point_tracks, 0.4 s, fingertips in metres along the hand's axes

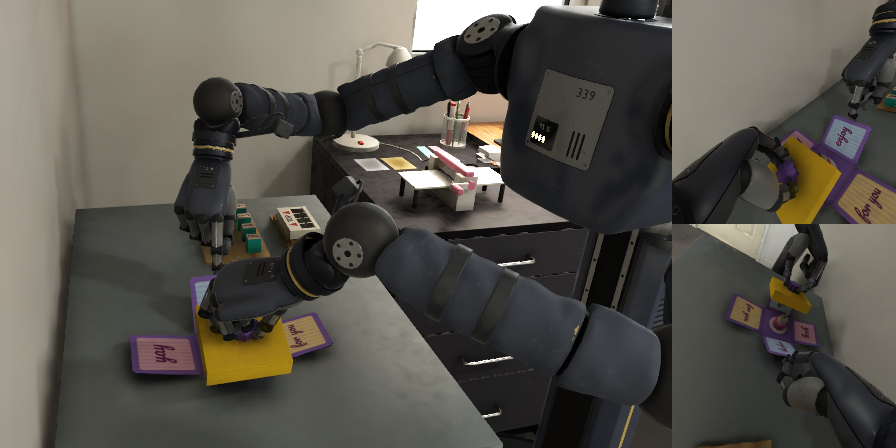R -179 37 989, -2 82 58, -12 57 -81, 0, tips 33 78 94, 28 109 122, 6 40 64, -10 38 59, -22 37 55. L -110 120 761, -18 70 69, 98 20 4, 19, tips 15 -28 124, 24 -62 125, 6 -61 125, -10 -42 56, -22 -41 51. Base. Camera 519, 7 -91 -41
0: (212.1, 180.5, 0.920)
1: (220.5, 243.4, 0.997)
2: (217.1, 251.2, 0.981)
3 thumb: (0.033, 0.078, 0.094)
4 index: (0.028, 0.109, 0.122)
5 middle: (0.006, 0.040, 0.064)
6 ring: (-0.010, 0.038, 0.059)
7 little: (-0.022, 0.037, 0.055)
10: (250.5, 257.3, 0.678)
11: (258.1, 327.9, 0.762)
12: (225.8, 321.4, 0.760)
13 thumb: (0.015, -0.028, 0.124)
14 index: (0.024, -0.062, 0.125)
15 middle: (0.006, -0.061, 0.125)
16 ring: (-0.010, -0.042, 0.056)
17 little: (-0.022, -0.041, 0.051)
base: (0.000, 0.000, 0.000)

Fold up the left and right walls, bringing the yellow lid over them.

0: (215.8, 174.0, 0.881)
1: (223.6, 236.7, 0.963)
2: (220.0, 245.3, 0.948)
4 index: (0.030, 0.114, 0.120)
5 middle: (0.006, 0.040, 0.065)
6 ring: (-0.010, 0.038, 0.058)
7 little: (-0.022, 0.037, 0.054)
10: (245.5, 230.2, 0.695)
11: (248.3, 303.7, 0.775)
12: (228.4, 299.9, 0.775)
13 thumb: (0.016, -0.041, 0.121)
14 index: (0.023, -0.056, 0.124)
15 middle: (0.006, -0.056, 0.123)
16 ring: (-0.011, -0.042, 0.056)
17 little: (-0.021, -0.041, 0.051)
